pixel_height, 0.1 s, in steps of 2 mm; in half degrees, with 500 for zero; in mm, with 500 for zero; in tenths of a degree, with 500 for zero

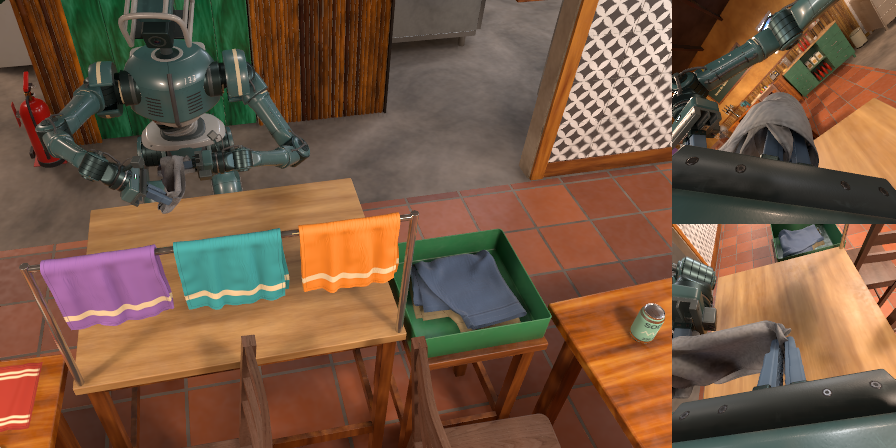R -443 1142 1283, 75 65 15, 21 -1 -98, 5. L -467 1170 1449, -97 -1 -23, -13 85 51, 4. Base. Camera 2242, 1 69 72, 100 -1 0

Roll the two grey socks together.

R166199545501499498495 L170167538482500497499 B500500500
